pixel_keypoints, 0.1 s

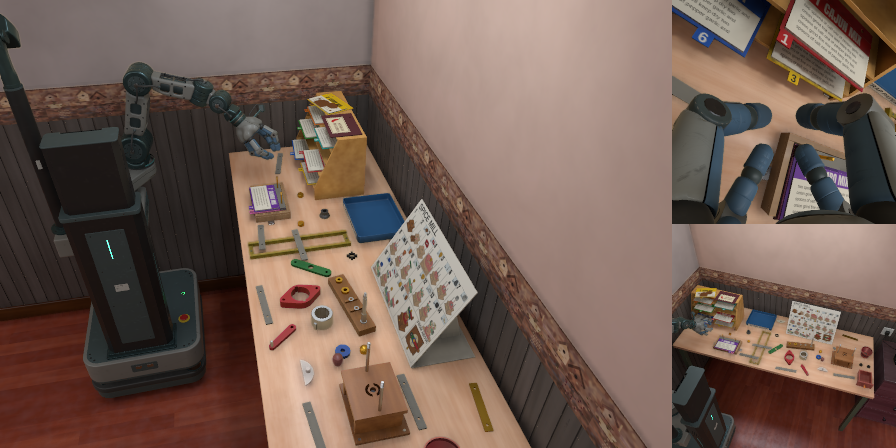R -247 -278 2079, 67 65 36, -11 57 -81, 38, tips 0 -29 158, 28 0 157, 0 29 157, -28 0 158. Base. Camera 1184, 1 -79 -61

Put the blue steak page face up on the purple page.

R414360513440384510436396512t500500500i501500500m500500500r500500500 B500500500
